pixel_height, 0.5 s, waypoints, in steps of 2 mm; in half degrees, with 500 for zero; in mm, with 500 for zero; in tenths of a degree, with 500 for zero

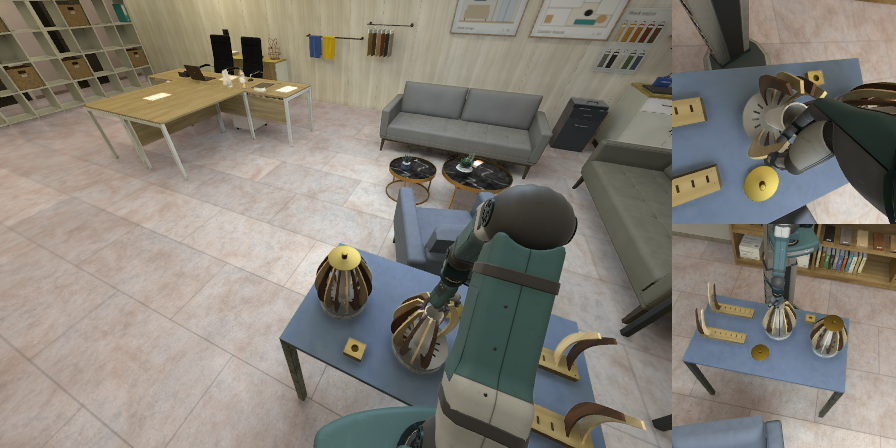R 368 752 446, 59 80 12, -78 60 -16, 6, tips 17 30 124, 16 61 126, 6 41 64. Base. Camera 1820, 0 66 75, 100 0 0

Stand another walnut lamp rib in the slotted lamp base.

R450302550500502500509t499495500i500508499m500501507
